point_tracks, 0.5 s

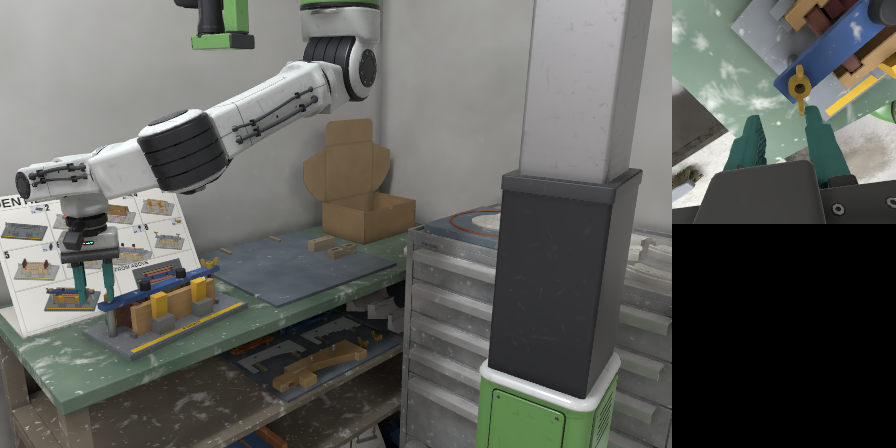R -447 131 1009, 0 96 27, 94 -9 33, 36. Base. Camera 515, 0 -96 -27
0: (87.6, 231.5, 0.976)
1: (79.3, 295.2, 1.000)
2: (111.9, 291.1, 1.018)
base: (0.000, 0.000, 0.000)

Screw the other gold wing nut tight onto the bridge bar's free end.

0: (81.3, 225.3, 1.020)
1: (73.5, 286.5, 1.043)
2: (104.7, 282.8, 1.061)
